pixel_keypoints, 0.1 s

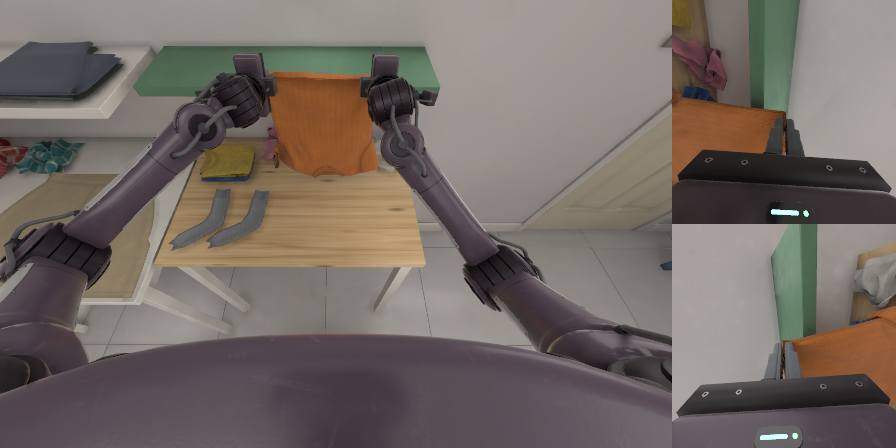R 96 -346 580, 1 -67 74, 0 74 67, 3. L -169 -350 580, 1 -67 74, 0 -74 -67, 4. Base. Head 0 58. Camera 719, 0 -53 -85

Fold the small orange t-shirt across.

R543294528538264520536286527 L416293529427262520430284528 B500500500
